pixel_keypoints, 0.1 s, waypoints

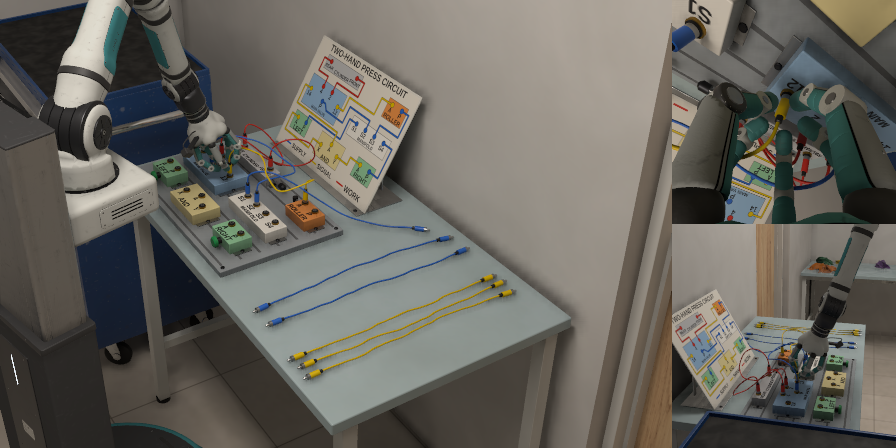R -282 -158 2500, 34 69 64, -23 -60 77, 29, tips 0 -22 146, 21 -7 147, 13 18 146, -14 19 147, -23 -7 146. Base. Camera 1346, 0 -83 -55

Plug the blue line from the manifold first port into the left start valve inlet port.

R366353499388415498385396500t500500500i499500500m500500500r500500500l501500500 B500500499
